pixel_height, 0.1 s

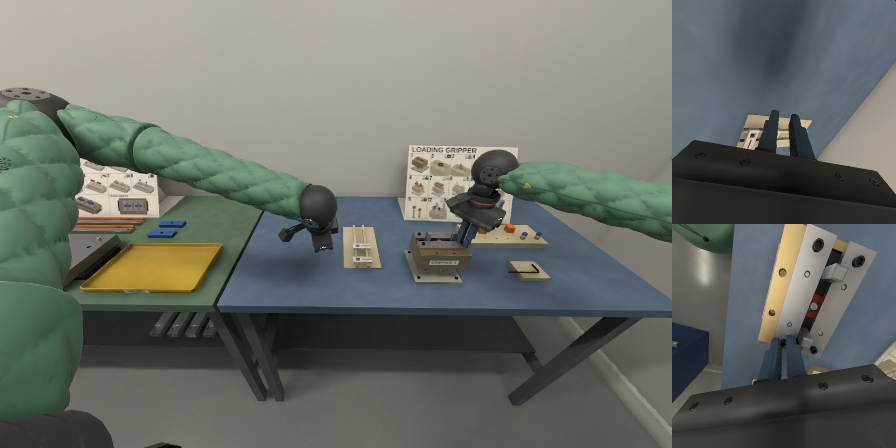R 359 406 485, 0 100 0, -49 0 87, 9. L -41 420 502, 0 87 50, -19 -49 85, 15. Base. Camera 535, 0 58 81, 100 0 0

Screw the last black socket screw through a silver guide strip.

R463240129500553500492 L321240114 B500500500
